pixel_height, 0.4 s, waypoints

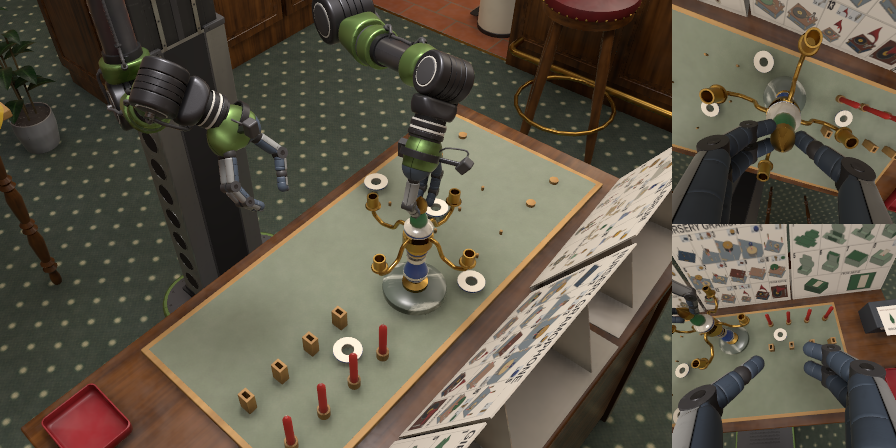R -141 754 800, 41 82 -40, -70 1 -72, 42, tips 0 -30 145, 12 29 147, -12 29 147. L 115 850 863, 1 100 1, -49 1 -87, 18, tips 0 19 145, 12 -17 146, -12 -16 146. Base. Camera 1112, -3 72 69, 100 4 0

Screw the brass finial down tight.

R267192358500500500499t500500500i500499500m500500500 L418202261500621501485t500488496i500507498m500508497 B500500500
